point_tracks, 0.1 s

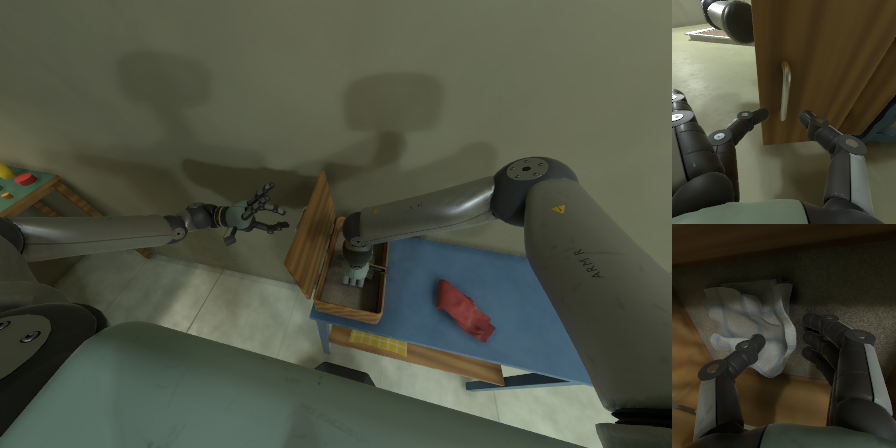R 65 157 752, 6 41 91, -22 90 -39, 43, tips 0 -31 145, 23 29 147, 0 29 147, -23 29 146. L -153 -15 626, 100 3 -3, 0 62 78, 34, tips 0 27 145, 23 -103 129, 0 -25 146, -23 -102 129. Base. Camera 727, 0 -62 -79
0: (355.2, 260.8, 0.643)
1: (356.1, 260.8, 0.764)
2: (352.5, 279.2, 0.740)
3: (0.000, -0.031, 0.145)
4: (0.023, 0.029, 0.147)
5: (0.000, 0.029, 0.147)
6: (-0.023, 0.029, 0.146)
10: (238.1, 216.3, 0.630)
11: (282.2, 223.7, 0.647)
12: (278.4, 211.2, 0.605)
13: (0.000, 0.027, 0.145)
14: (0.023, -0.103, 0.129)
15: (0.000, -0.025, 0.146)
16: (-0.023, -0.102, 0.129)
base: (0.000, 0.000, 0.000)

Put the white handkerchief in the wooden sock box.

0: (355.5, 260.4, 0.643)
1: (356.1, 261.2, 0.764)
2: (352.5, 280.0, 0.737)
3: (0.000, -0.032, 0.145)
4: (0.023, 0.031, 0.147)
5: (0.000, 0.031, 0.147)
6: (-0.023, 0.030, 0.146)
10: (238.1, 216.3, 0.630)
11: (282.2, 223.6, 0.647)
12: (278.5, 211.2, 0.605)
14: (0.023, -0.102, 0.129)
